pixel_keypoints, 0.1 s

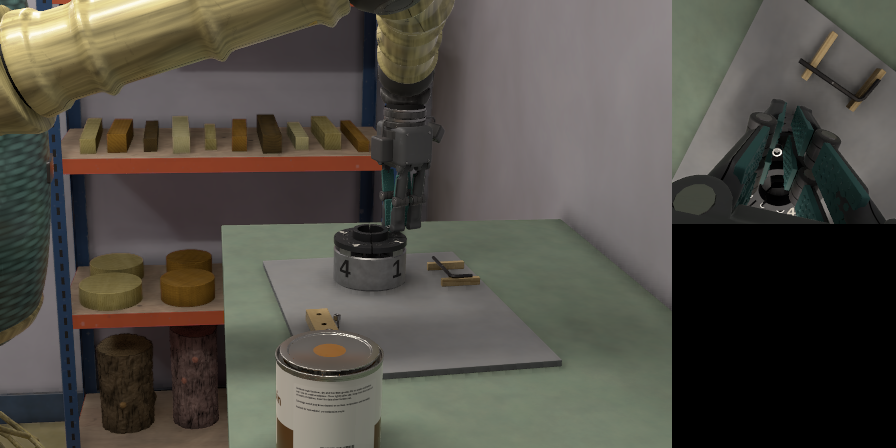R 102 -10 1512, -1 96 28, 46 26 -85, 12. Base. Camera 517, 2 -96 -29

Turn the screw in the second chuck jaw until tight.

R562374505547483504571491506 B500500500
